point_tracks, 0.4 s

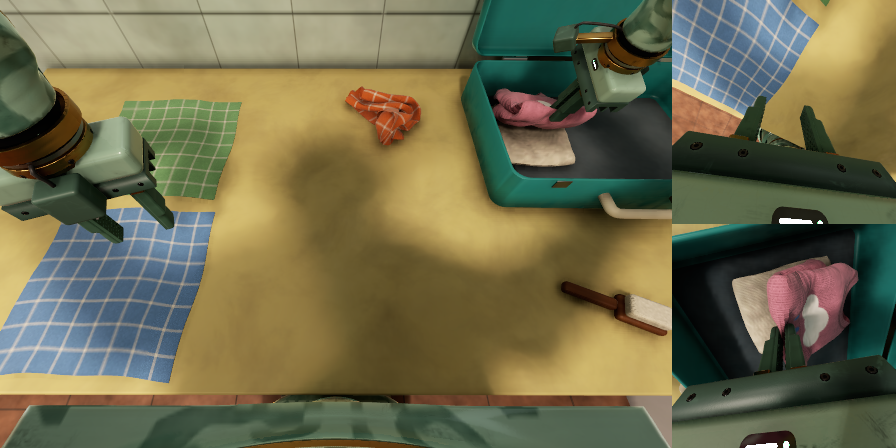R 394 -199 528, 0 27 96, 0 -96 27, 6. L -224 0 339, 0 50 87, 94 -28 16, 46. Base. Head 0 60. Camera 1238, 0 -50 -87
0: (619.6, 55.8, 0.412)
1: (558.8, 116.7, 0.524)
2: (555.9, 104.3, 0.531)
10: (50.8, 147.2, 0.235)
11: (168.1, 214.8, 0.344)
12: (107.3, 231.2, 0.334)
base: (0.000, 0.000, 0.000)
head: (0.002, 1.048)

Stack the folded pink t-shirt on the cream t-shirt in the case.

0: (608.8, 78.4, 0.428)
1: (553.2, 136.3, 0.537)
2: (549.7, 123.7, 0.546)
10: (50.7, 147.2, 0.235)
11: (168.0, 214.8, 0.344)
12: (107.2, 231.2, 0.334)
